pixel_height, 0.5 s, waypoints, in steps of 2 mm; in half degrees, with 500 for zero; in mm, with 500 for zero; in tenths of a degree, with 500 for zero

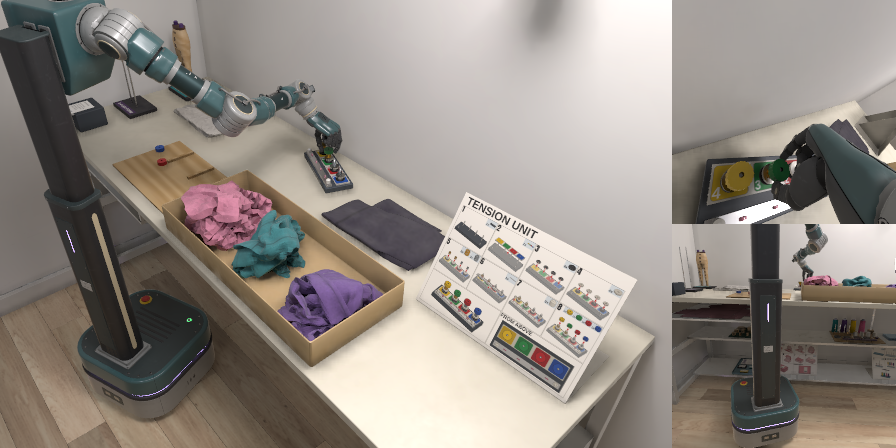R -25 953 1686, 0 100 -1, 96 0 -26, 19, tips 12 23 124, 16 69 126, 7 45 63, -10 43 56, -22 42 51. Base. Camera 1827, 0 60 80, 100 0 0

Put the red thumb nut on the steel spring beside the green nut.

R322141451500495500508t502493500i499506500m500499510r500498506l500498505 B500500500
